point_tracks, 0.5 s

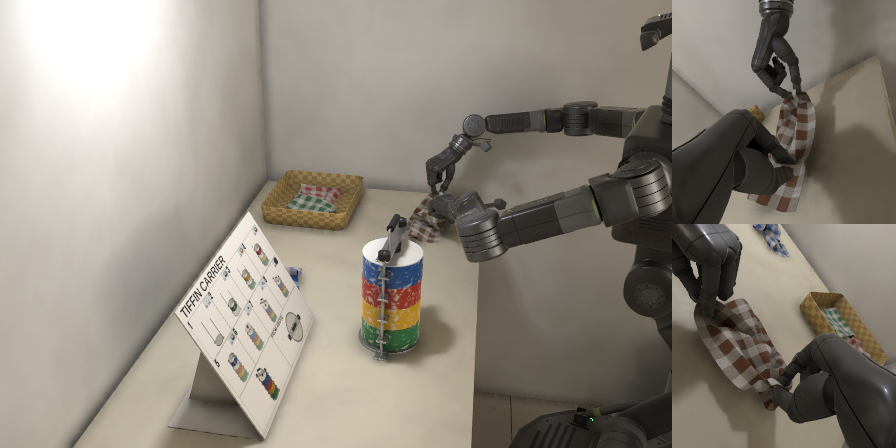R 310 -94 2180, -5 91 42, -92 12 -36, 0, tips 15 41 123, 16 55 124, 7 45 62, -10 43 56, -22 41 51. L 306 -2 2057, -13 62 77, 27 77 -58, 0, tips 11 -41 124, 18 -48 125, 6 -45 63, -10 -43 56, -22 -42 51. Base. Camera 954, 0 -90 -44
0: (442.1, 154.2, 2.130)
1: (440.5, 191.4, 2.183)
2: (434.7, 192.1, 2.176)
3: (0.015, 0.041, 0.123)
4: (0.016, 0.055, 0.124)
5: (0.007, 0.045, 0.062)
6: (-0.010, 0.043, 0.056)
7: (-0.022, 0.041, 0.051)
10: (453.1, 194.9, 1.964)
11: (443.5, 225.1, 2.051)
12: (441.1, 219.7, 2.063)
13: (0.011, -0.041, 0.124)
14: (0.018, -0.048, 0.125)
15: (0.006, -0.045, 0.063)
16: (-0.010, -0.043, 0.056)
17: (-0.022, -0.042, 0.051)
base: (0.000, 0.000, 0.000)

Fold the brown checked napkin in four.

0: (443.7, 142.8, 2.111)
1: (442.0, 180.7, 2.165)
2: (436.2, 181.3, 2.158)
3: (0.017, 0.056, 0.116)
4: (0.019, 0.040, 0.117)
10: (450.5, 178.6, 1.944)
11: (442.2, 211.5, 2.026)
12: (439.6, 206.3, 2.038)
13: (0.017, -0.062, 0.114)
14: (0.021, -0.027, 0.114)
16: (-0.011, -0.043, 0.056)
17: (-0.021, -0.041, 0.052)
